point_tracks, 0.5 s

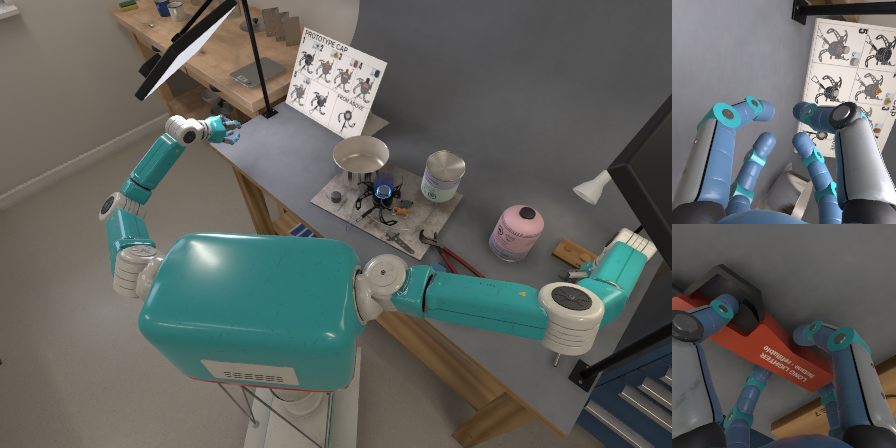R 631 181 916, 4 60 80, 69 -60 41, 90, tips 0 -54 123, 19 0 123, 0 49 123, -21 0 123. L -351 -326 1214, 48 -24 84, -42 -91 -3, 26, tips 0 19 123, 20 0 123, 0 -20 123, -20 0 123. Base. Camera 1737, -5 -61 -79
0: (603.5, 269.9, 0.820)
1: (568.8, 307.3, 0.894)
2: (585.7, 278.7, 0.939)
3: (0.000, -0.054, 0.123)
4: (0.019, 0.000, 0.123)
5: (0.000, 0.049, 0.123)
6: (-0.021, 0.000, 0.123)
10: (205.9, 129.4, 1.113)
11: (230.4, 122.5, 1.214)
12: (236.1, 134.8, 1.215)
13: (0.000, 0.019, 0.123)
14: (0.020, 0.000, 0.123)
15: (0.000, -0.020, 0.123)
16: (-0.020, 0.000, 0.123)
base: (0.000, 0.000, 0.000)

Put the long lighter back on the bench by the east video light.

0: (603.4, 269.8, 0.821)
1: (567.7, 309.0, 0.891)
2: (586.6, 277.0, 0.942)
3: (0.000, -0.062, 0.123)
4: (0.032, 0.000, 0.123)
5: (0.000, 0.058, 0.123)
6: (-0.033, 0.000, 0.123)
10: (205.8, 129.3, 1.113)
11: (230.4, 122.5, 1.213)
12: (236.0, 134.8, 1.215)
15: (0.000, -0.021, 0.123)
